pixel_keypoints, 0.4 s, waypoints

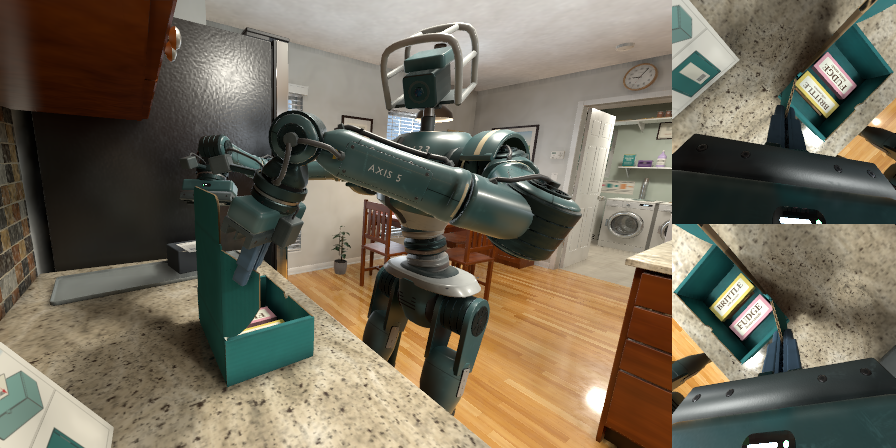R -291 22 671, -2 97 -24, -100 -3 -4, 2. L -131 72 437, -42 85 33, 39 -16 91, 2. Base. Camera 1266, 3 -98 -19

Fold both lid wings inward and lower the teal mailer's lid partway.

R393439486380516488375514499 L449460608416564543413569552 B500500500
